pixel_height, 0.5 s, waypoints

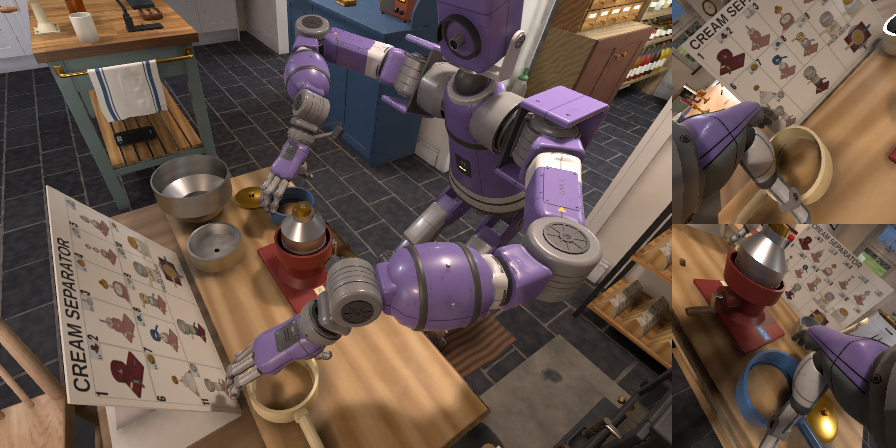R -88 590 721, -1 100 0, -53 -1 -85, 96, tips 13 -35 107, 21 129 108, 4 129 109, -13 128 107. L -66 588 272, 0 100 0, 96 0 27, 96, tips 15 29 113, 21 -122 113, 4 -123 115, -12 -124 111. Base. Camera 667, 3 69 73, 100 -4 0

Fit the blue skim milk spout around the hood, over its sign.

R292203051t502503503i500494505m500494505r500494505 L281367079i500500500m500500500r500500500 B500500500
